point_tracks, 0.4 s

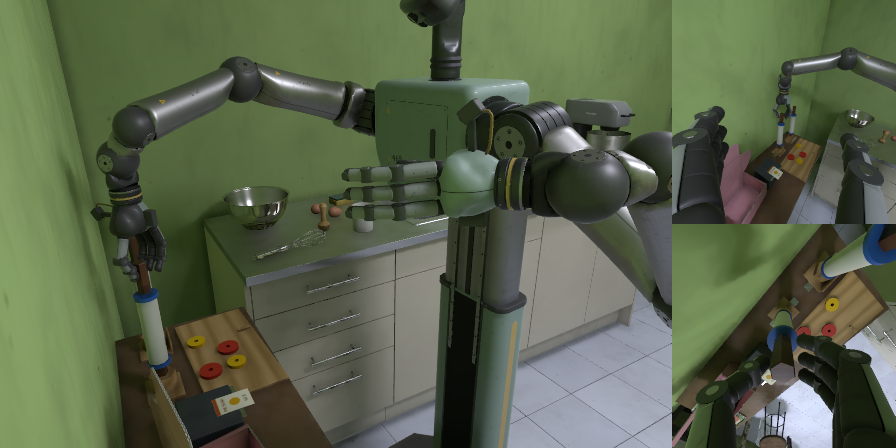R -409 94 969, 4 94 35, 26 -35 90, 31, tips 0 -25 145, 23 23 146, 0 24 147, -23 23 146. L 63 -59 602, -86 -9 51, 51 -32 80, 126, tips 0 76 145, 23 -74 147, 0 -74 147, -23 -74 147. Base. Camera 728, -4 -94 -35
0: (129.0, 213.7, 0.927)
1: (132.4, 273.0, 0.946)
2: (147.9, 262.3, 0.992)
3: (0.000, -0.025, 0.145)
4: (0.023, 0.023, 0.146)
5: (0.000, 0.024, 0.147)
6: (-0.023, 0.023, 0.146)
10: (475.8, 181.6, 0.541)
11: (404.6, 165.5, 0.661)
12: (356.5, 193.1, 0.544)
13: (0.000, 0.076, 0.145)
14: (0.023, -0.074, 0.147)
15: (0.000, -0.074, 0.147)
16: (-0.023, -0.074, 0.147)
base: (0.000, 0.000, 0.000)

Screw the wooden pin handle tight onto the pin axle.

0: (129.0, 213.6, 0.926)
1: (133.6, 271.9, 0.949)
2: (146.4, 263.3, 0.987)
3: (0.000, -0.021, 0.145)
4: (0.023, 0.019, 0.146)
5: (0.000, 0.019, 0.147)
6: (-0.023, 0.018, 0.146)
10: (475.5, 181.5, 0.541)
11: (404.4, 165.6, 0.661)
12: (356.3, 193.0, 0.544)
